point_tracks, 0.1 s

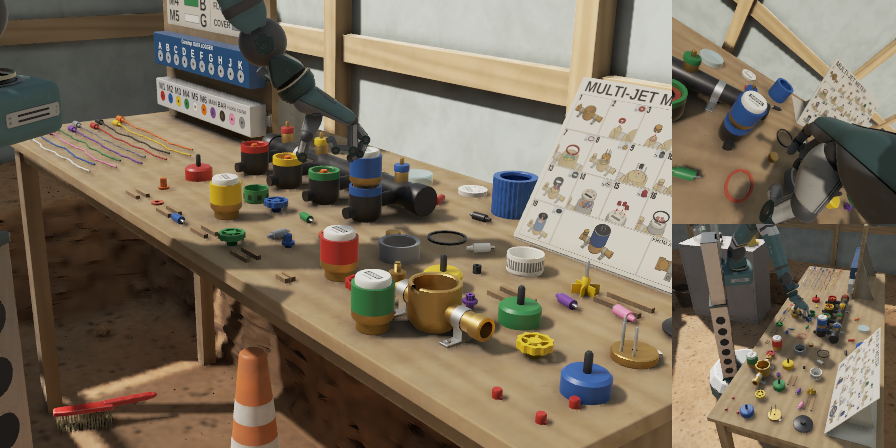R -6 -99 1470, 0 95 32, 99 -4 14, 30, tips 16 16 107, 16 78 107, 6 43 74. Base. Camera 504, 1 -95 -32
0: (331.8, 92.8, 1.431)
1: (316.8, 164.5, 1.466)
2: (346.3, 163.5, 1.473)
3: (0.016, 0.016, 0.107)
4: (0.016, 0.078, 0.107)
5: (0.006, 0.043, 0.074)
base: (0.000, 0.000, 0.000)

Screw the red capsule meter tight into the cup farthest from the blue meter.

0: (334.9, 105.3, 1.372)
1: (319.4, 179.4, 1.409)
2: (350.4, 179.1, 1.411)
base: (0.000, 0.000, -0.001)
